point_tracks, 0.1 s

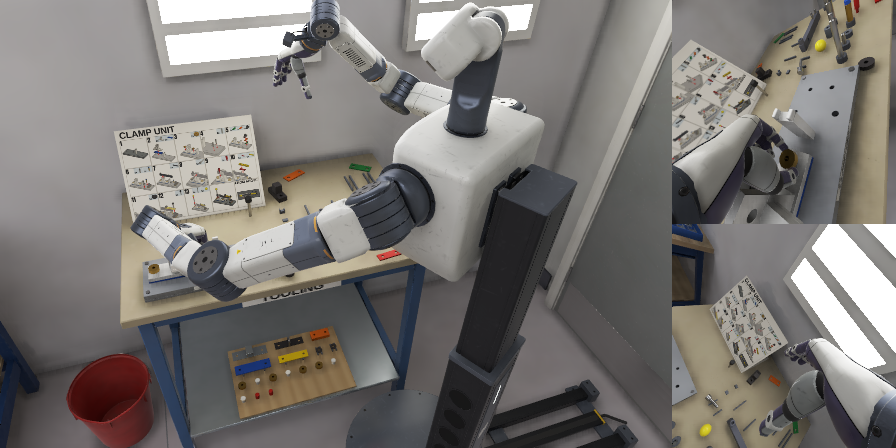R -116 -359 1310, -2 77 63, -74 -43 51, 96, tips 15 -12 123, 21 106 124, 4 106 125, -13 107 122, -28 104 102. L -385 93 1384, 0 77 64, -45 58 -69, 16, tips 16 -24 124, 15 -67 126, 7 -44 69, -10 -42 62, -22 -40 56. Base. Camera 1015, 2 -77 -63
0: (289.3, 41.3, 1.234)
1: (306.9, 93.6, 1.281)
2: (276.3, 80.7, 1.340)
3: (0.015, -0.012, 0.123)
4: (0.021, 0.106, 0.124)
5: (0.004, 0.106, 0.125)
6: (-0.013, 0.107, 0.122)
7: (-0.028, 0.104, 0.102)
10: (188.9, 223.4, 1.306)
11: (192.9, 260.4, 1.371)
12: (201.2, 252.3, 1.396)
13: (0.016, -0.024, 0.124)
14: (0.015, -0.067, 0.126)
15: (0.007, -0.044, 0.069)
16: (-0.010, -0.042, 0.062)
17: (-0.022, -0.040, 0.056)
base: (0.000, 0.000, 0.000)

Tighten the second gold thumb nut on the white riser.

0: (289.2, 41.3, 1.234)
1: (306.9, 93.5, 1.281)
2: (276.2, 80.7, 1.340)
10: (188.9, 223.4, 1.306)
11: (194.8, 258.6, 1.377)
12: (199.4, 254.1, 1.390)
13: (0.016, -0.039, 0.121)
14: (0.017, -0.052, 0.123)
15: (0.007, -0.045, 0.069)
17: (-0.021, -0.040, 0.055)
